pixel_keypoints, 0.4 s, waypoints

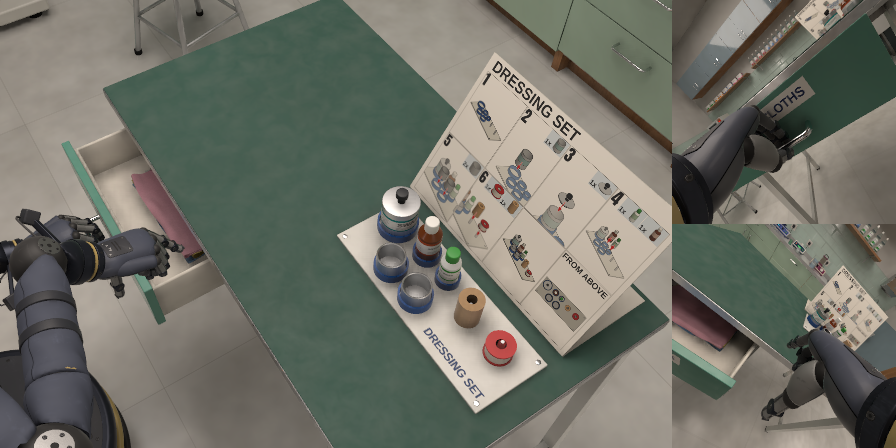R -306 74 1164, 14 48 87, 77 -60 21, 72, tips 15 -12 123, 15 106 124, 7 43 74, -10 41 66, -21 39 60. L -480 49 1427, 52 17 84, -66 71 26, 0, tips 16 -39 124, 20 -53 125, 4 -55 124, -12 -56 121, -28 -53 109. Base. Camera 1895, 0 -58 -82

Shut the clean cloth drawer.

R284515500292591500335542499t500500500i500499500m500500500r500500500l501500499 L249492516t503473486i500513494m500502499r500503499l500501500 B500500500
